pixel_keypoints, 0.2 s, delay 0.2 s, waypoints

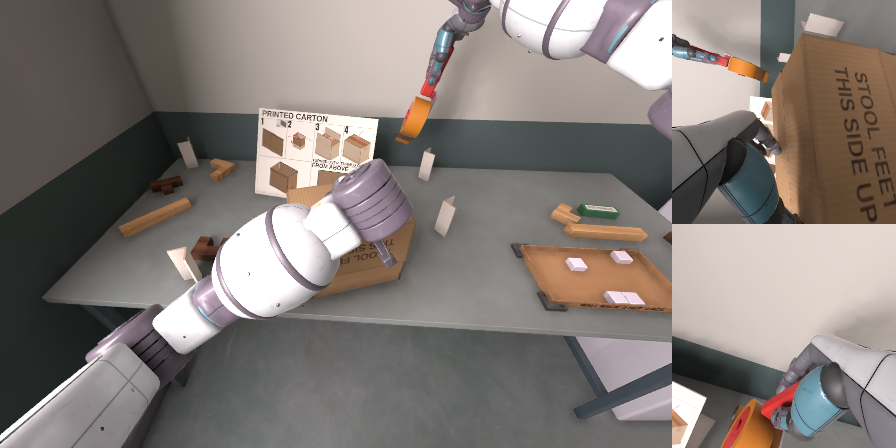R 271 -413 765, -17 69 70, 24 -66 71, 16, tips 22 40 153, 29 76 154, 6 76 154. L -26 -37 600, -65 20 73, -51 59 -63, 68, tips 20 2 153, 21 -118 155, 9 -54 93. Base. Head -7 43. Camera 1417, 0 -74 -68

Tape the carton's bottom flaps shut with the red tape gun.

R626137404603224421603222409t504535485i500478492m500488495 L526456518478492526495466507t521494501i505500500m500500500 B499500500
